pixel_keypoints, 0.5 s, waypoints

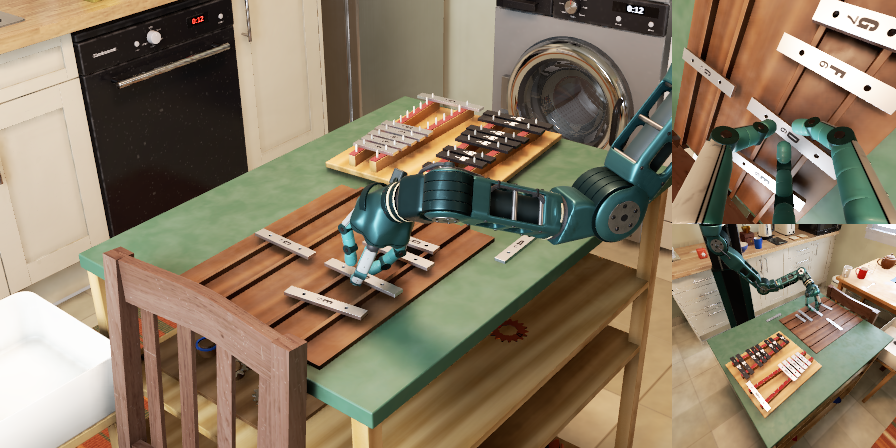R 39 66 1453, -28 65 70, 67 66 -35, 23, tips 0 -19 153, 17 10 153, -17 10 153. Base. Camera 802, -5 -87 -48

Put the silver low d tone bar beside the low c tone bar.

R548486500517552498531572501t500511500i497498499m502498500 B500500500
